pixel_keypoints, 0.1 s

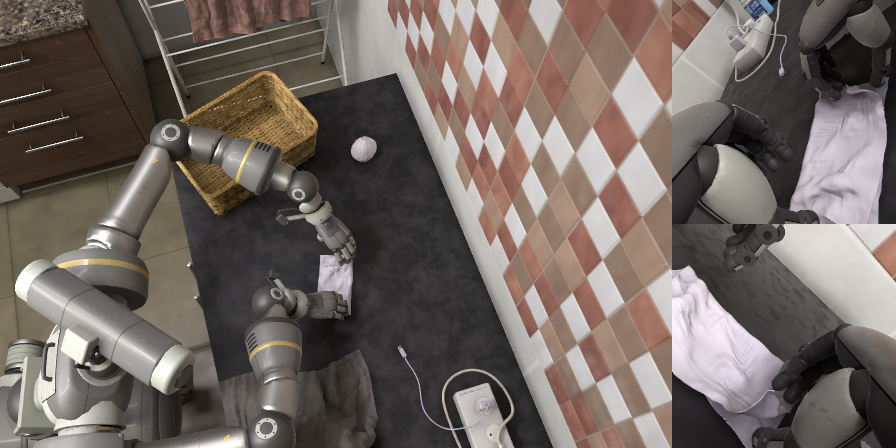R -14 200 1575, 23 37 90, 95 -27 -14, 29, tips 13 18 104, 18 61 105, 4 59 106, -10 59 102, -23 61 92. L -2 74 1592, 13 52 85, -64 -61 47, 40, tips 13 -13 104, 18 -66 105, 4 -66 105, -11 -66 102, -23 -68 92. Camera 1529, -2 -42 -91

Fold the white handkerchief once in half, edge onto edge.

R483601500484625499501620501t500500500i500500500m500501500r500501500l500501500 L494505493491526496506558494t500500500i500500500m500500500r500500500l500500500
